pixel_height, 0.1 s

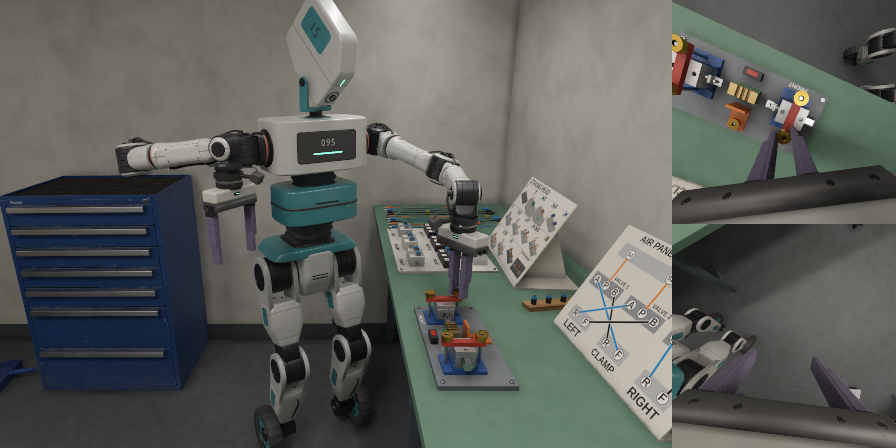R -257 394 1069, 0 100 0, -58 0 -81, 100. L 307 512 1075, -1 100 0, -50 0 86, 23. Base. Camera 602, 0 29 96, 100 2 0

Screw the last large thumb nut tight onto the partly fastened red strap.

R234251209 L457291089500557500491 B500500500
